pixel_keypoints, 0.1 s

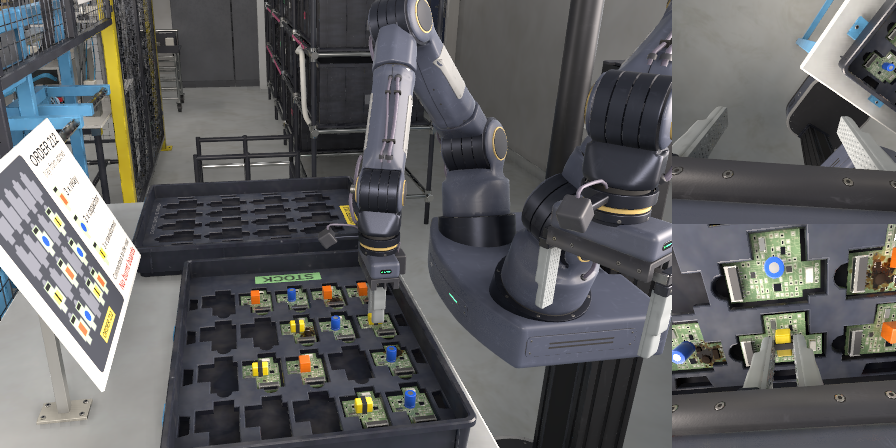R 70 153 1099, -1 92 39, -16 -39 91, 18. L 274 100 669, -1 92 39, -61 -31 73, 110. Base. Camera 624, 1 -92 -39

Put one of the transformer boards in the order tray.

R540512493539612496536600490 L775483500
